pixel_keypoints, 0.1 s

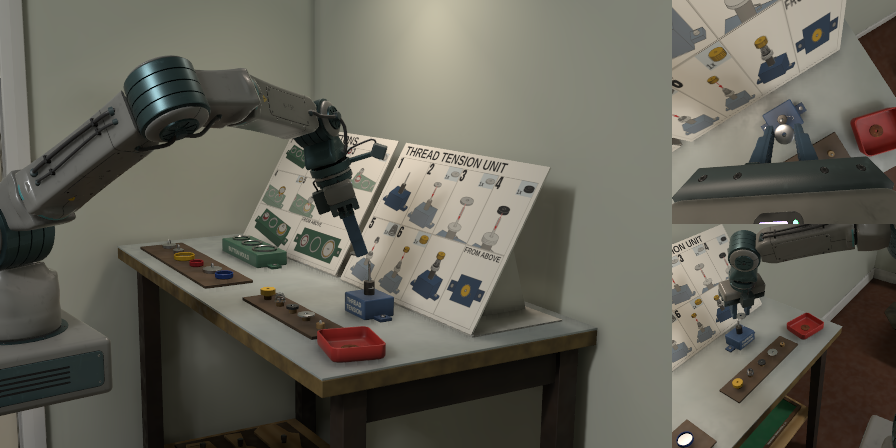R 40 38 1651, 34 92 21, 5 20 -98, 28. Camera 469, 0 -98 -19

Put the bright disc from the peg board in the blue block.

R499436503522528501524537504
